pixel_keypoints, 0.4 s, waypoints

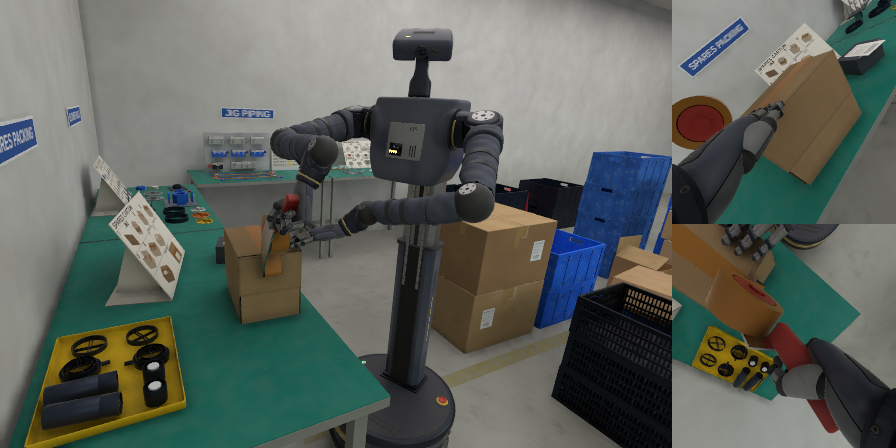R -165 6 887, -85 46 -27, 35 86 38, 0, tips 41 63 102, 20 38 75, 5 40 73, -10 38 59, -22 38 54. L -69 104 1167, -33 90 30, 94 33 8, 30, tips 55 -104 74, 27 -144 97, 5 -154 101, -18 -144 98, -40 -123 85. Base. Camera 625, 5 -95 -30

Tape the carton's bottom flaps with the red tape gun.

R479462454432492455435503456t493511495i500504477m504502480r500500500l501500500 L490494498484550498472543499t500500500i499500499m500512512r500504504l500500500 B500500500
